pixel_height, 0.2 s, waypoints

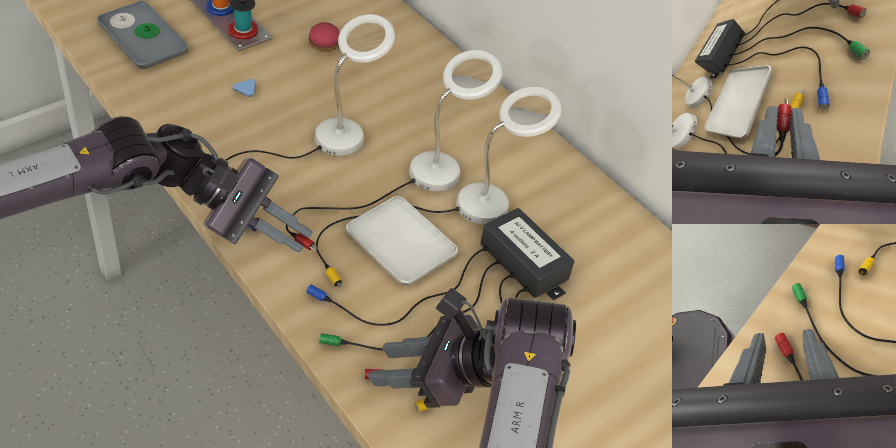R 108 1068 741, -74 59 33, 41 0 91, 38. L -11 1042 932, 83 51 -22, -51 53 -68, 13. Camera 1106, 3 74 68, 100 -4 0

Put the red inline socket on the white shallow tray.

R380368022500500500500 L300234066512503489487
